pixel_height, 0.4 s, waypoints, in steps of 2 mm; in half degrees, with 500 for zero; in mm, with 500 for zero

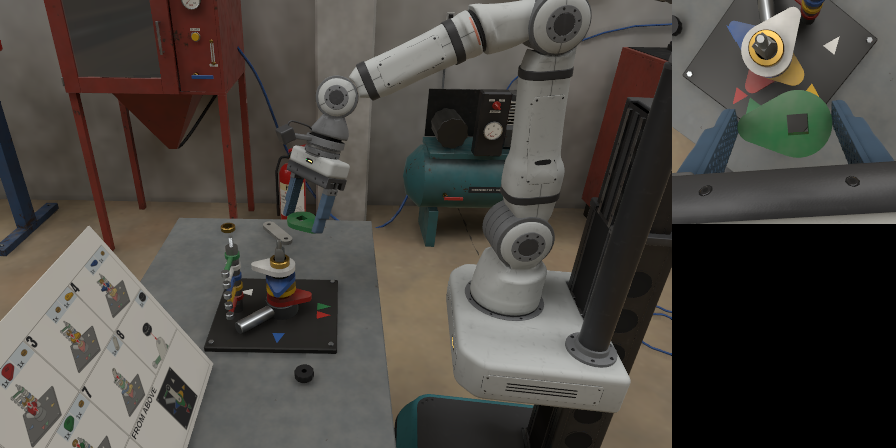R -53 432 817, -27 94 -23, -67 -1 75, 74. Camera 1434, 1 48 88, 100 -1 0

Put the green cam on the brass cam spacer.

R291219508500439500498
